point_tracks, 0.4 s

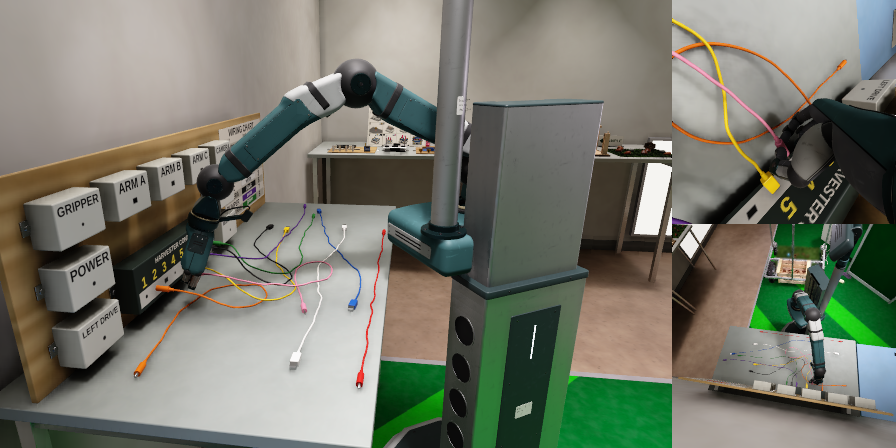R -325 121 1042, -35 56 75, -13 77 -63, 2, tips 17 32 107, 20 54 109, 7 44 66. Base. Camera 491, -1 -95 -31
0: (199.2, 248.8, 0.952)
1: (194.0, 271.9, 1.049)
2: (190.8, 280.0, 1.035)
3: (0.017, 0.032, 0.107)
4: (0.020, 0.054, 0.109)
5: (0.007, 0.044, 0.066)
base: (0.000, 0.000, 0.000)

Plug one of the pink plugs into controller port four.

0: (195.4, 247.8, 0.952)
1: (191.7, 271.5, 1.049)
2: (188.9, 279.0, 1.037)
3: (0.017, 0.038, 0.103)
4: (0.021, 0.045, 0.102)
5: (0.007, 0.045, 0.063)
